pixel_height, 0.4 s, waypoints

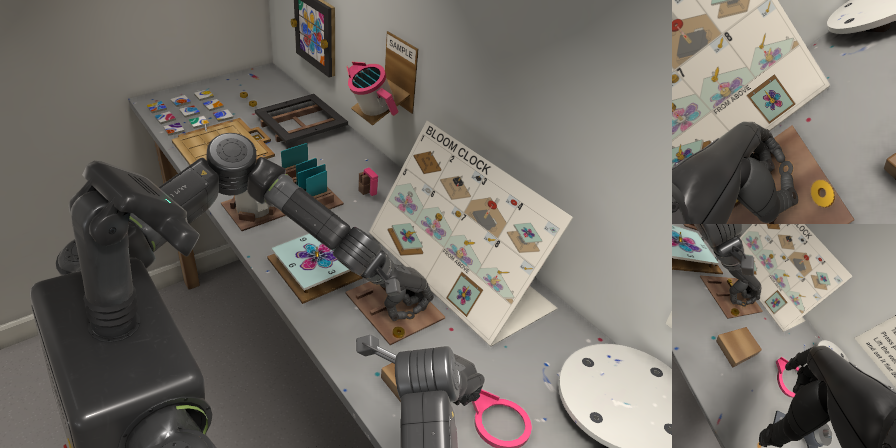R 159 846 598, 0 100 0, 56 0 83, 61, tips 15 -5 125, 15 99 125, 6 43 74, -10 41 65, -21 39 59. L 150 976 907, 7 99 -11, -90 1 -44, 7, tips 18 -30 107, 18 -61 109, 6 -43 71, -10 -40 63, -21 -39 57. Base. Camera 979, 0 63 78, 100 0 0

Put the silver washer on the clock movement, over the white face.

R438403132500500500501t500499500i500500499m500500500r500500499l500500500 L409313009500500500493t500495497i501507496m500500495r500500495l500500496 B500500500
